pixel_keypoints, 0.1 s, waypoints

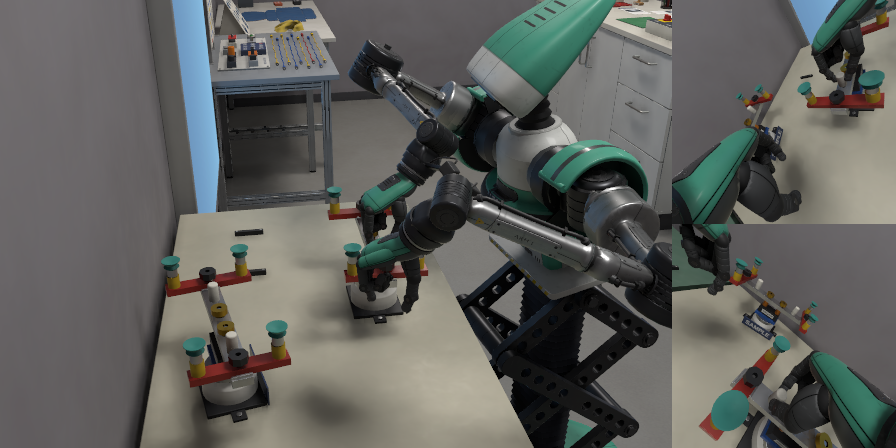R 84 41 1312, -1 92 39, -96 10 -25, 3, tips 21 35 123, 16 59 125, 7 45 63, -10 43 56, -22 42 50. L 82 116 1099, 3 90 44, 83 23 -51, 29, tips 16 -16 124, 15 -77 125, 6 -44 74, -10 -40 66, -21 -39 59. Base. Camera 786, -3 -90 -44

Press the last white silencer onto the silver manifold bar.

R545441500548530499539532501t499532485i507466482m500500500r500499500l500500500 L551508500565618499536604501t500501500i500499500m500500500r500500500l500500500 B500499500
